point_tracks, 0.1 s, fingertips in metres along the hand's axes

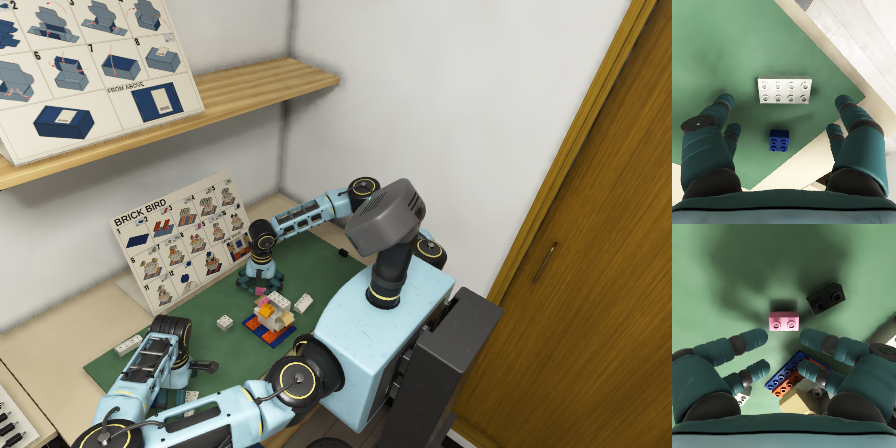R -231 205 1340, -14 79 59, 99 12 7, 27, tips 19 -22 109, 19 21 109, -19 22 109, -19 -22 109. L -362 394 1018, -13 80 59, 1 60 -80, 105, tips 19 61 132, 19 -60 132, -19 -60 132, -19 60 132. Base. Camera 1027, 14 -79 -59
0: (260.4, 261.1, 1.269)
1: (251.2, 289.6, 1.338)
2: (266.7, 291.3, 1.342)
3 thumb: (0.019, -0.022, 0.109)
4 index: (0.019, 0.021, 0.109)
5 middle: (-0.019, 0.022, 0.109)
6 ring: (-0.019, -0.022, 0.109)
10: (174.2, 361.9, 0.948)
11: (170.5, 419.4, 0.968)
12: (185.6, 370.2, 1.069)
13 thumb: (0.019, 0.061, 0.132)
14 index: (0.019, -0.060, 0.132)
15 middle: (-0.019, -0.060, 0.132)
16 ring: (-0.019, 0.060, 0.132)
base: (0.000, 0.000, 0.000)

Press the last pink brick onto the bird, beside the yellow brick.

3 thumb: (0.018, -0.022, 0.109)
4 index: (0.019, 0.022, 0.109)
5 middle: (-0.019, 0.021, 0.108)
6 ring: (-0.019, -0.023, 0.109)
10: (174.1, 361.9, 0.948)
11: (170.0, 420.9, 0.965)
12: (186.0, 369.0, 1.071)
13 thumb: (0.019, 0.065, 0.132)
14 index: (0.019, -0.066, 0.131)
15 middle: (-0.019, -0.066, 0.131)
16 ring: (-0.019, 0.066, 0.131)
